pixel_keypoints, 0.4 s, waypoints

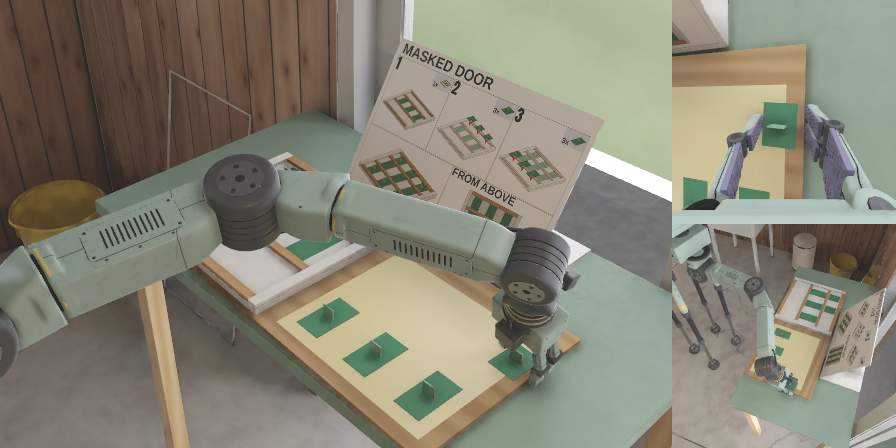R 263 180 1163, 14 54 83, 65 58 -48, 54. Camera 854, -1 -82 -58

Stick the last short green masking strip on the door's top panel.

R679630506664665505708714498
